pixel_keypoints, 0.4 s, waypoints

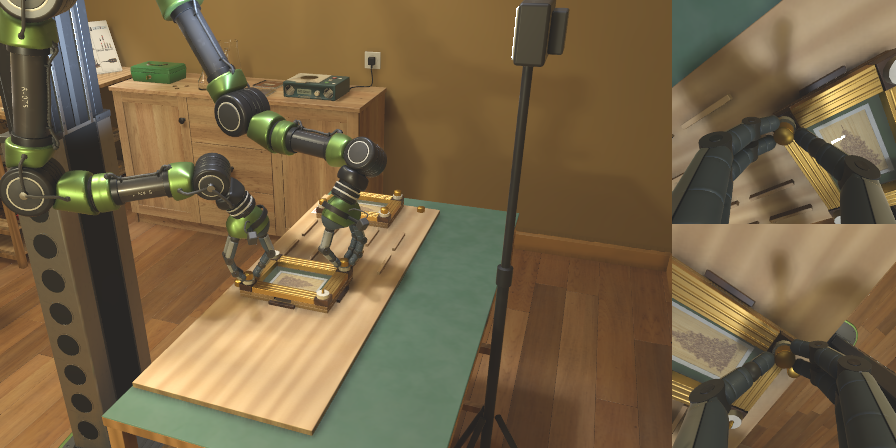R -189 102 1387, -5 91 41, -94 10 -32, 16, tips 0 -18 145, 12 15 146, -12 16 147. L 18 78 1433, 7 89 46, -84 30 -45, 16, tips 0 19 144, 12 -13 146, -12 -15 146. Camera 1572, -1 -90 -43

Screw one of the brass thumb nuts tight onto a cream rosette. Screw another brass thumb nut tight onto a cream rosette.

R409492505415563511408576492t500500500i500500500m500500500 L507481497508556496507545503t500499500i500500500m500501499
